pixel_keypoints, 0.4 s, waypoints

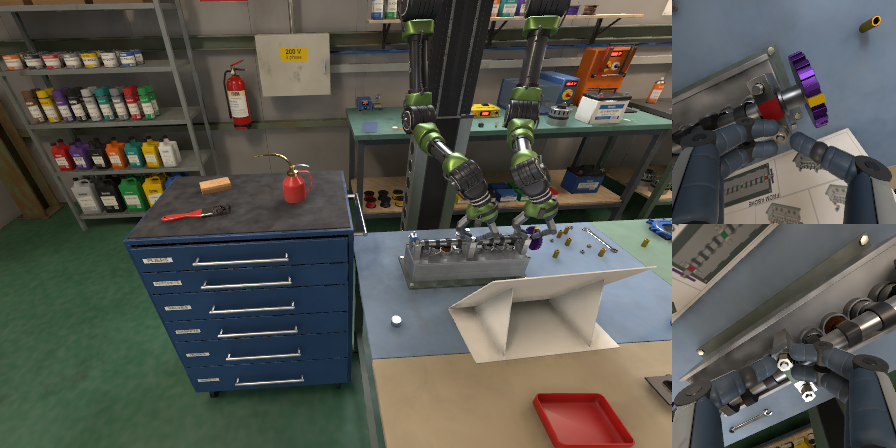R 458 55 1069, 0 82 57, -91 -23 34, 12, tips 0 -15 129, 12 14 131, -12 14 131. L 646 45 1074, 1 82 57, 91 23 -35, 10, tips 0 14 130, 12 -13 131, -12 -13 131. Base. Camera 802, -2 -83 -56

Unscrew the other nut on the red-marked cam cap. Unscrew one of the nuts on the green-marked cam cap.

R644477500639526497633521500t500500500i500493500m500497499 L702474502693521500687518502t500494500i500501499m500502499 B500500500
